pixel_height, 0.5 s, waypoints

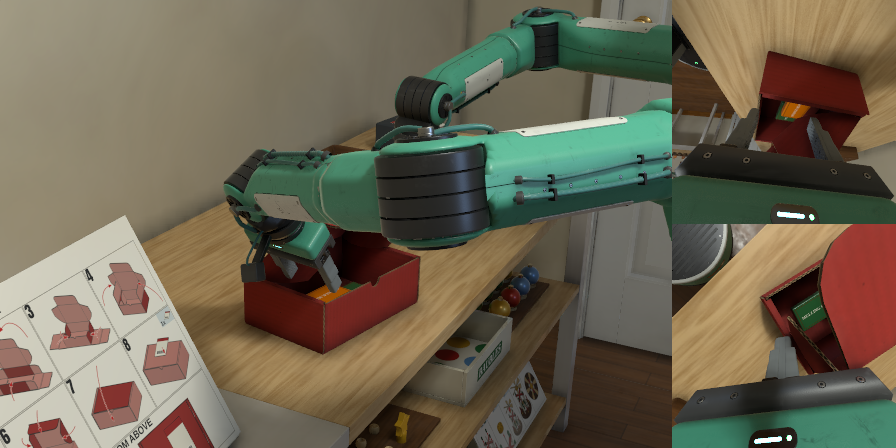R 106 553 1476, -19 96 -19, -82 -26 -51, 0. L -25 555 1279, 31 81 50, -83 -3 56, 66. Base. Camera 664, 1 35 94, 100 -2 0

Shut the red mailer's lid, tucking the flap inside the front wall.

R399243081505496505500 L306221196492491537488 B500500500
